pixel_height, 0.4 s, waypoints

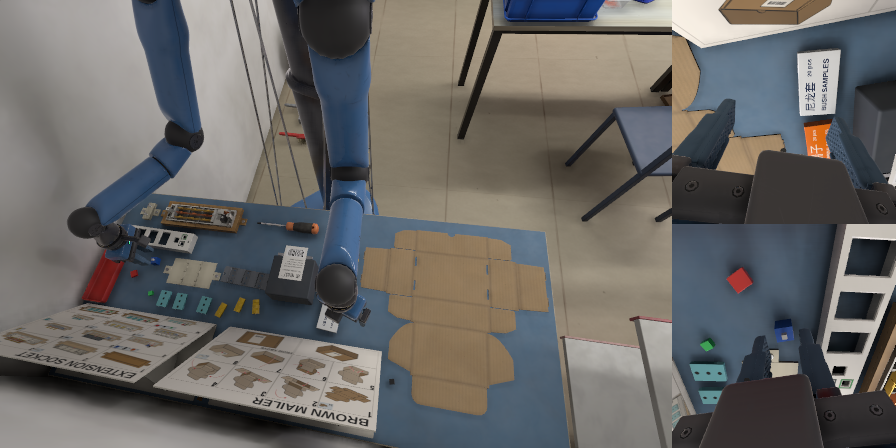R -659 863 349, 0 100 0, -4 0 100, 31. L -60 814 168, 0 100 0, -87 0 50, 94. Base. Camera 921, -9 89 44, 99 10 0

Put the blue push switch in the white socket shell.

R150259028500502500500 L344309107 B500500500
